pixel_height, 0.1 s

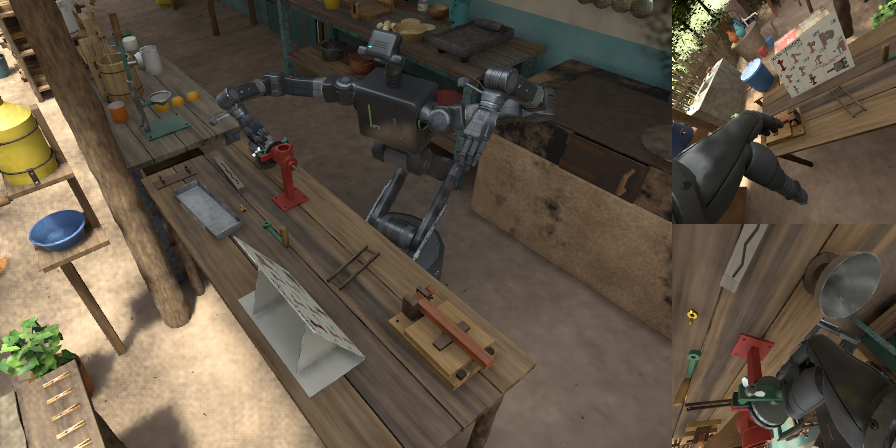R -336 976 1541, 59 34 -73, 13 85 50, 0, tips 21 44 80, 17 51 125, 6 44 75, -10 40 66, -22 39 60. L 348 773 1131, 0 100 0, 62 0 78, 96, tips 15 12 123, 21 -106 124, 4 -106 125, -13 -107 122, -28 -104 102. Base. Camera 1171, -3 67 74, 100 5 0

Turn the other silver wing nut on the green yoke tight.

R257150190500500500500t500500500i500497499m500500500r500500500l500500501 L467154397500500500500t500500500 B500500500
